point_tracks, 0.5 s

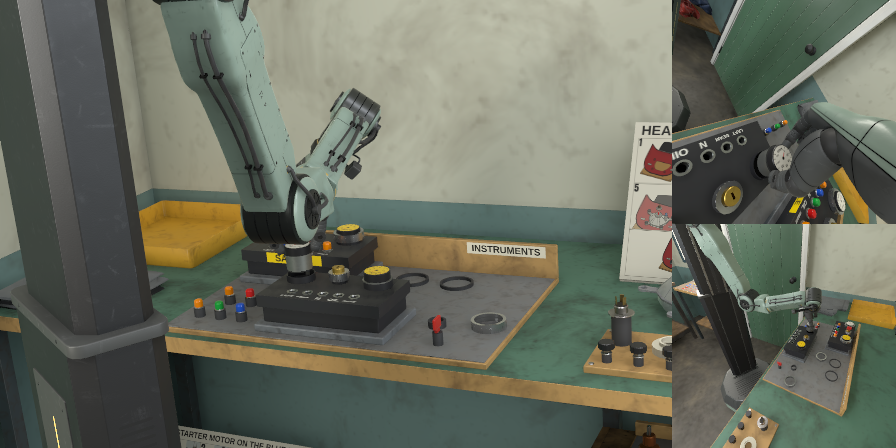R -68 36 1981, 9 87 48, -100 9 3, 25, tips 19 26 148, 20 86 150, 8 54 76, -14 52 68. Base. Camera 747, -9 -95 -29
0: (288.8, 182.7, 1.924)
1: (308.8, 242.1, 1.981)
2: (283.8, 244.2, 1.982)
3: (0.019, 0.026, 0.148)
4: (0.020, 0.086, 0.150)
5: (0.008, 0.054, 0.076)
6: (-0.014, 0.052, 0.068)
base: (0.000, 0.000, 0.000)

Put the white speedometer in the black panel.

0: (289.8, 186.9, 1.927)
1: (305.7, 246.1, 1.984)
2: (289.1, 247.6, 1.985)
3: (0.020, 0.041, 0.145)
4: (0.022, 0.072, 0.147)
5: (0.008, 0.053, 0.076)
6: (-0.014, 0.051, 0.068)
